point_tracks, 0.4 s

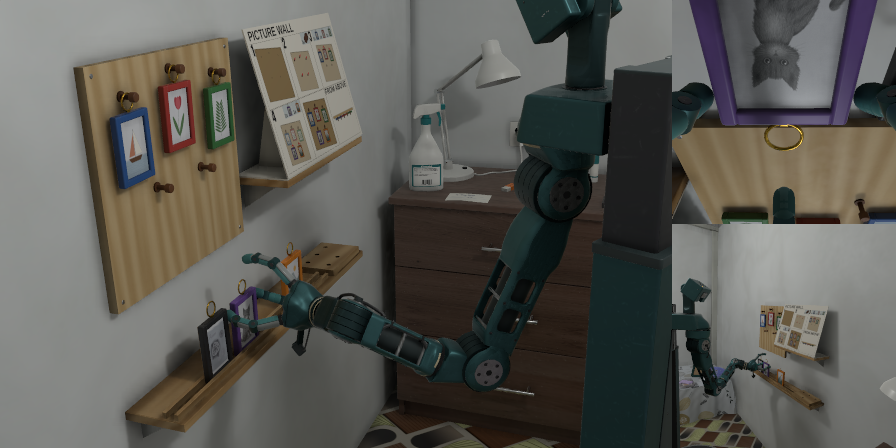R -170 125 1482, -92 -24 31, -27 -19 -94, 106, tips 0 -62 153, 53 31 153, -53 31 152. Base. Camera 1473, -4 -95 -32
0: (303.0, 306.0, 1.445)
1: (258.1, 292.1, 1.542)
2: (232.9, 284.6, 1.423)
3: (0.000, -0.062, 0.153)
4: (0.053, 0.031, 0.153)
5: (-0.053, 0.031, 0.152)
base: (0.000, 0.000, 0.000)

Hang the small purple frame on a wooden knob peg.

0: (303.1, 306.0, 1.445)
1: (257.0, 291.8, 1.536)
2: (234.3, 285.1, 1.428)
3: (0.000, -0.054, 0.153)
4: (0.049, 0.029, 0.153)
5: (-0.048, 0.028, 0.152)
